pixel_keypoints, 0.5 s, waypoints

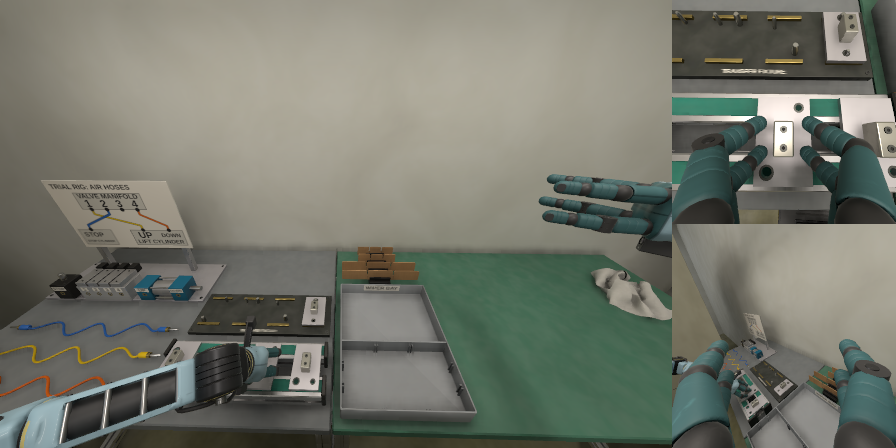R 320 -41 324, -77 -26 58, 63 -23 74, 112, tips 19 -66 131, 19 66 131, -19 66 131, -19 -66 131. L -187 339 558, 1 46 89, 100 1 -2, 35, tips 19 26 131, 19 -26 131, -19 -26 131, -19 26 131. Base. Camera 1516, 0 -86 -51

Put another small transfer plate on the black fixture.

R855486502 L406709502432702502418701501t500493499i500508499m500508498r500492499
